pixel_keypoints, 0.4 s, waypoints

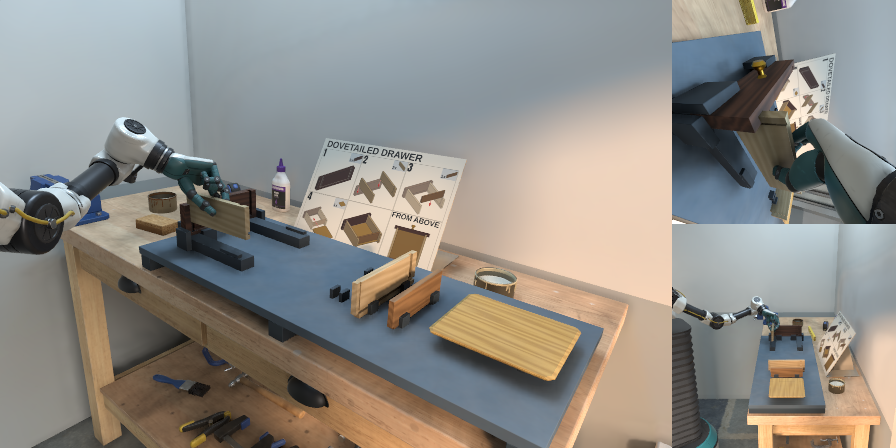R -259 -33 993, 55 82 -15, 61 -27 74, 7, tips 15 35 124, 24 57 126, 7 58 125, -10 43 56, -22 42 50. Base. Camera 462, 4 -94 -32

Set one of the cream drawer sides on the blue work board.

R352415503377482505384478500t503518493i497488496m499492497r500500500l501500501 B500500500
